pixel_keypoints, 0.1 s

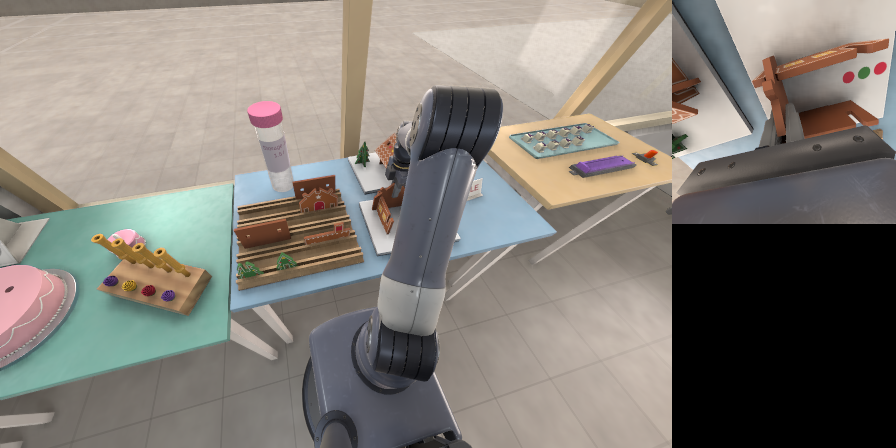R 208 -112 799, 0 60 80, 20 79 -59, 8. Base. Head -14 53. Camera 668, 0 -60 -80

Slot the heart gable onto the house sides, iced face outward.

R565411500554445507559459493 B500500500
